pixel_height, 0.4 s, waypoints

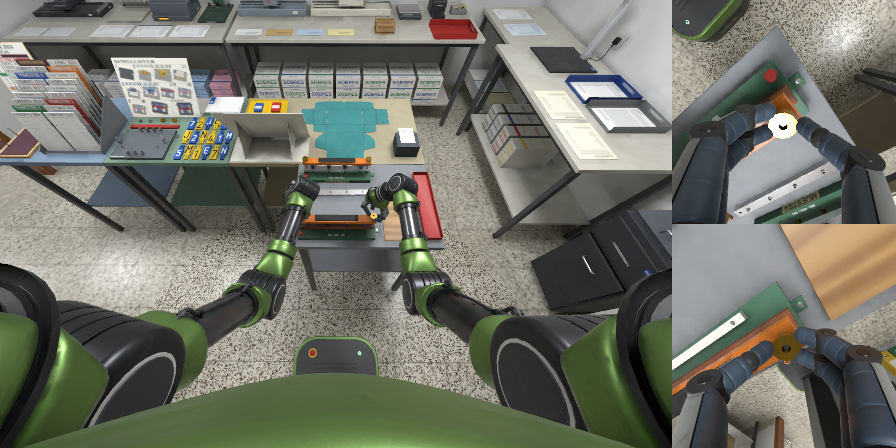R 152 835 523, 0 100 0, 88 0 -48, 18, tips 0 -18 145, 12 18 147, -12 17 146. L -151 834 524, 0 100 -1, -73 0 68, 19, tips 0 20 145, 12 -16 147, -12 -17 146. Base. Camera 961, 0 87 50, 100 0 0

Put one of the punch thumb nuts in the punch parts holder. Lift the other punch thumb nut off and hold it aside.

R372214127500463500485t500511496i500490497m500492497 L298214127500463500484t500485494i500512495m500511496 B500500500
